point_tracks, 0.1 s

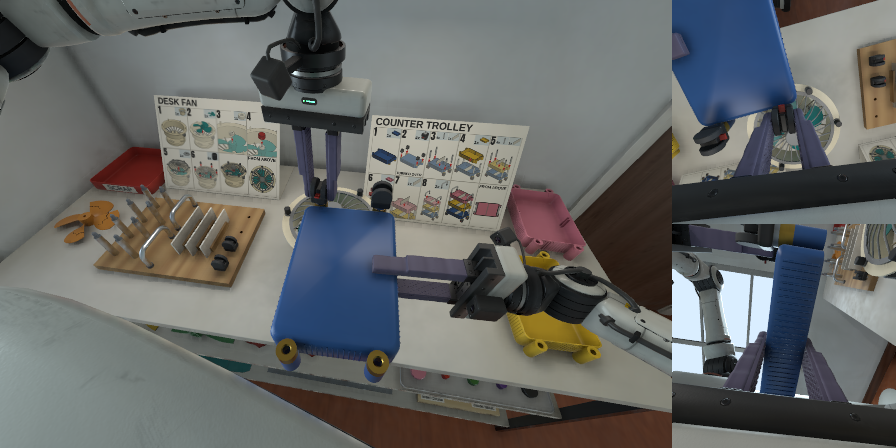R 61 73 368, -99 -9 6, -1 67 75, 44. L -25 -58 422, 0 66 75, -97 -19 17, 27. Base. Head 23 48. Camera 599, 0 -67 -74
0: (463.2, 282.6, 0.361)
1: (380.7, 261.7, 0.344)
2: (374.6, 285.0, 0.392)
10: (316.0, 117.3, 0.333)
11: (306.5, 185.7, 0.426)
12: (333.7, 190.4, 0.419)
base: (0.000, 0.000, 0.000)
head: (0.401, 0.837)

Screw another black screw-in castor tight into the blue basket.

0: (466.8, 275.8, 0.368)
1: (386.2, 260.4, 0.351)
2: (380.2, 280.2, 0.392)
10: (316.6, 117.1, 0.333)
11: (312.3, 183.3, 0.430)
12: (327.8, 193.0, 0.414)
